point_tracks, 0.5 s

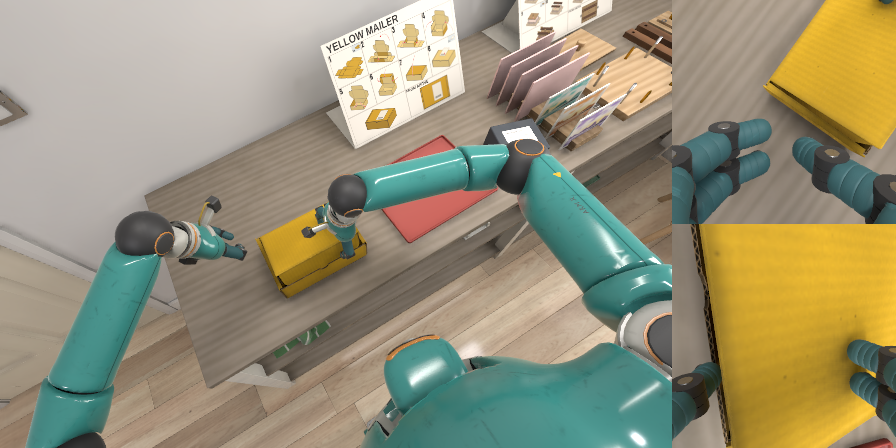R -4 30 791, -11 33 94, -47 -85 25, 81, tips 0 -48 145, 12 48 146, -12 51 146. L -216 43 694, 22 11 97, 88 42 -24, 13, tips 0 14 144, 12 -16 145, -12 -16 145. Base. Camera 1609, -11 -47 -88
0: (339.5, 217.9, 0.679)
1: (343.5, 253.9, 0.778)
2: (323.7, 217.6, 0.803)
3: (0.000, -0.048, 0.145)
4: (0.012, 0.048, 0.146)
5: (-0.012, 0.051, 0.146)
10: (195.4, 240.3, 0.577)
11: (237.6, 247.2, 0.690)
12: (224.9, 240.3, 0.698)
13: (0.000, 0.014, 0.144)
14: (0.012, -0.016, 0.145)
15: (-0.012, -0.016, 0.145)
base: (0.000, 0.000, 0.000)

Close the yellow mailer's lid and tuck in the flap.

0: (330.9, 218.3, 0.691)
1: (347.1, 261.4, 0.771)
2: (326.6, 224.6, 0.822)
3: (0.000, -0.054, 0.145)
4: (0.012, 0.054, 0.147)
5: (-0.012, 0.053, 0.147)
10: (227.4, 202.2, 0.611)
11: (256.5, 232.6, 0.712)
12: (252.9, 224.5, 0.722)
13: (0.000, 0.011, 0.144)
14: (0.012, -0.012, 0.146)
15: (-0.012, -0.012, 0.146)
